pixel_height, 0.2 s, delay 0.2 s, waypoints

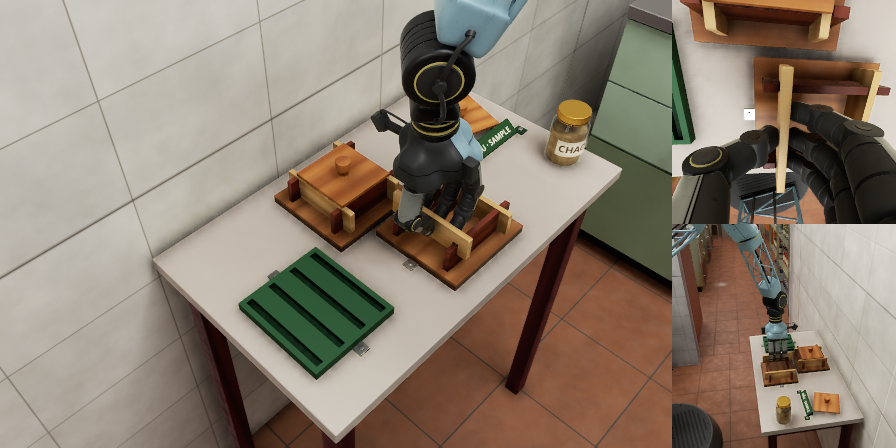R 123 693 664, 8 99 7, 71 -10 69, 3, tips 0 -15 175, 30 11 178, 0 11 178, -30 11 178. Camera 766, -2 73 69, 100 3 0

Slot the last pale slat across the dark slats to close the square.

R432221062500500500497t500522489i500488495m500488495r500487495
